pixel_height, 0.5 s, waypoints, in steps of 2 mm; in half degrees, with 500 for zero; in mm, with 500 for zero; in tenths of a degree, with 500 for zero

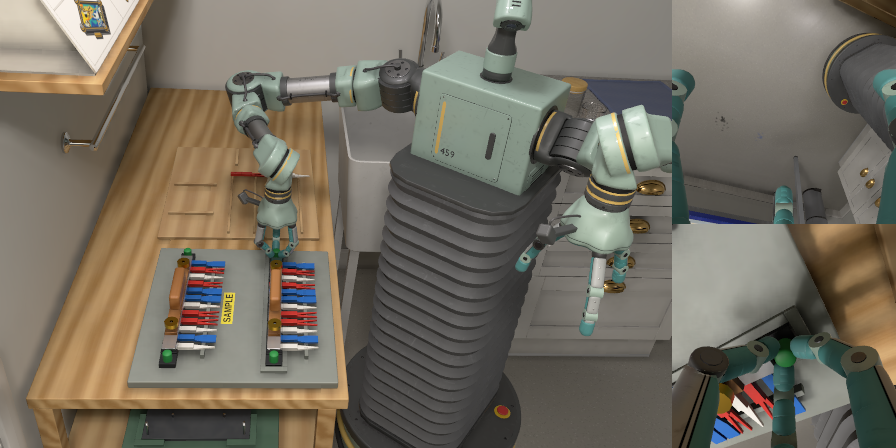R -72 965 1268, -1 100 1, 83 0 55, 12, tips 0 -13 146, 13 7 146, -12 7 146. L 390 611 755, 0 100 0, -81 0 59, 142, tips 0 82 147, 71 -41 147, -71 -41 147. Base. Camera 1818, 4 57 82, 100 -7 0

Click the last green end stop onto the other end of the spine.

R275254419500501500488t499517491i479488486m521487486 L574286603 B500500500
